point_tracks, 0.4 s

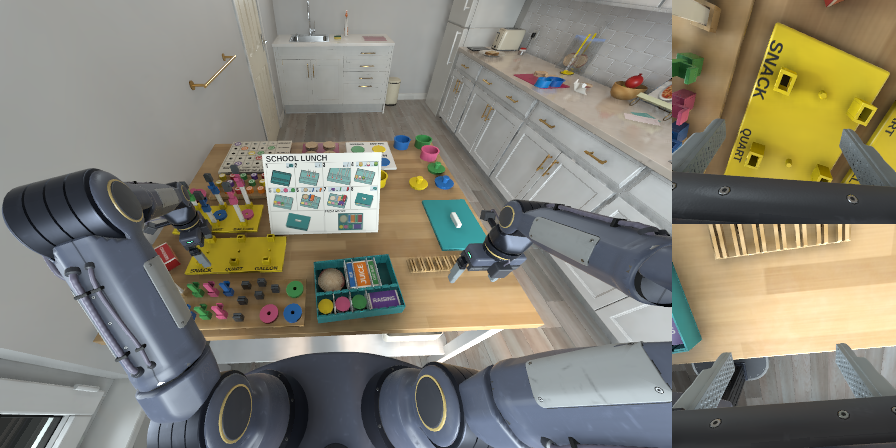R 357 138 584, 0 66 75, 100 -2 2, 97. L -422 81 733, 0 66 75, -32 -71 63, 110. Base. Head -2 49. Camera 692, 0 -66 -75
0: (496.7, 249.7, 0.494)
1: (449.6, 276.6, 0.583)
2: (494.0, 275.3, 0.586)
10: (188.3, 223.4, 0.643)
11: (206.9, 233.0, 0.774)
12: (205.4, 264.0, 0.692)
base: (0.000, 0.000, 0.000)
head: (-0.028, 0.850)

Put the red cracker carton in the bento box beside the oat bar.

0: (496.7, 249.7, 0.494)
1: (449.5, 276.6, 0.583)
2: (493.9, 275.3, 0.586)
10: (159.7, 221.3, 0.649)
11: (176.5, 233.1, 0.774)
12: (185.6, 259.1, 0.705)
